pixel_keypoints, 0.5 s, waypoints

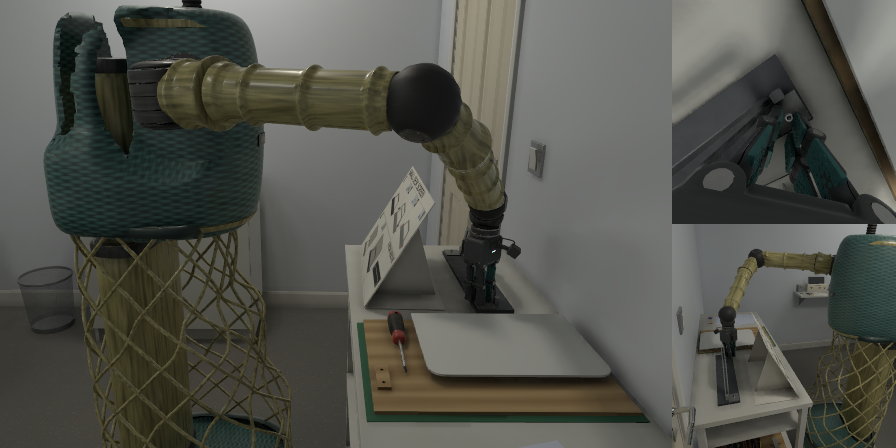R 342 169 1271, -1 96 29, -75 19 -63, 15. Base. Camera 568, 1 -95 -30

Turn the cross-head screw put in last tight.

R644536488636602493642612485 B500500500
